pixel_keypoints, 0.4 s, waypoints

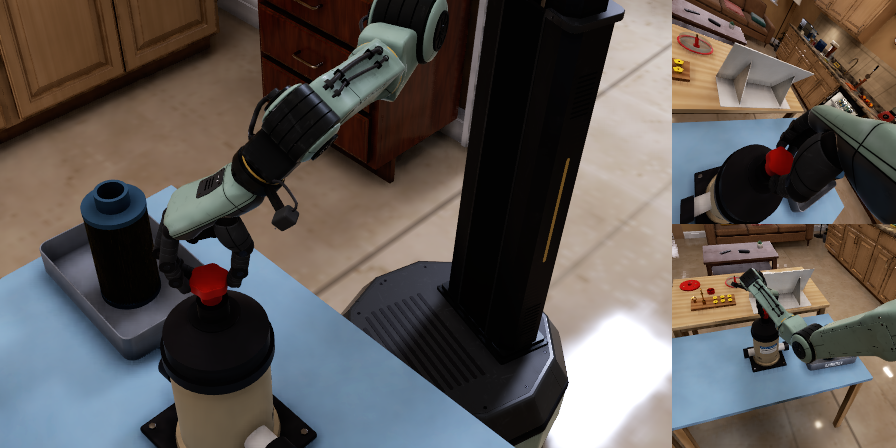R -163 67 1124, 0 74 67, -100 -3 3, 40, tips 18 25 148, 31 84 150, 8 83 149, -13 52 68. Camera 1155, 1 -74 -67

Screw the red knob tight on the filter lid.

R363475497386590491357569505t500500500i500501500m500499500r500500500
